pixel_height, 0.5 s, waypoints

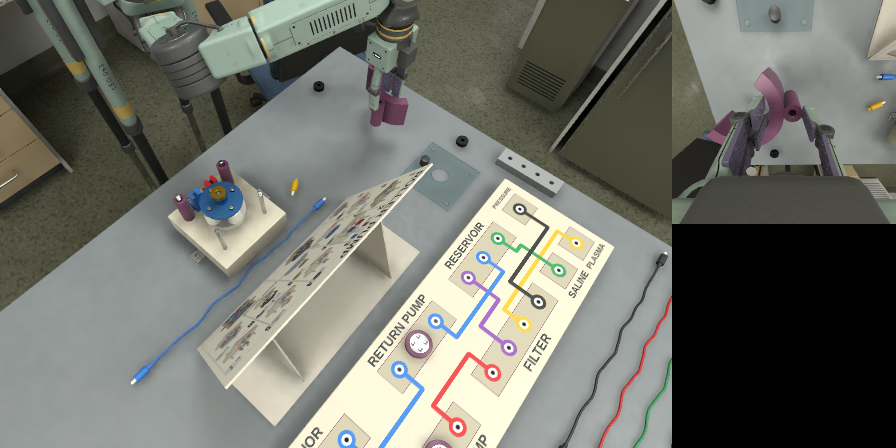R 114 638 648, 0 100 0, -66 0 -75, 47. Base. Camera 783, 2 88 47, 100 -3 0

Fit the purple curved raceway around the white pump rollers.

R365100159501569500490 B500500500
